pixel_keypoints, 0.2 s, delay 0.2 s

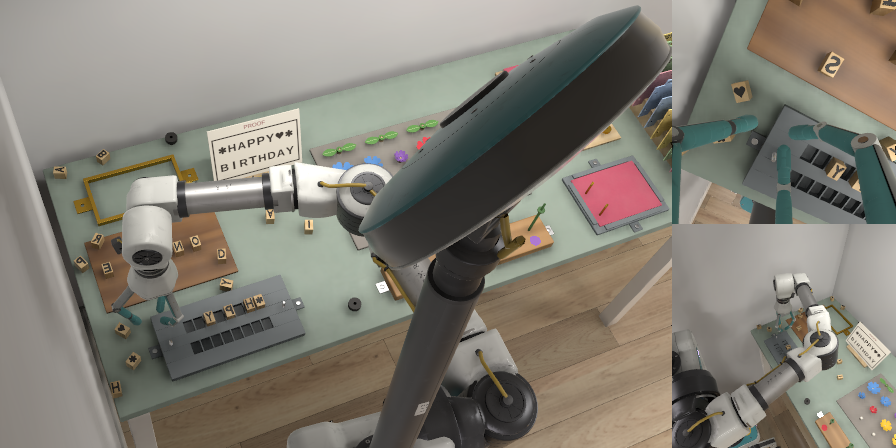R -333 170 1614, -12 51 85, 93 -26 28, 30, tips 0 -38 199, 11 6 200, -11 6 200. Base. Camera 1572, 11 -50 -86

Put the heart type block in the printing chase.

R293603494285637500312652489t500499500i499499500m500500500
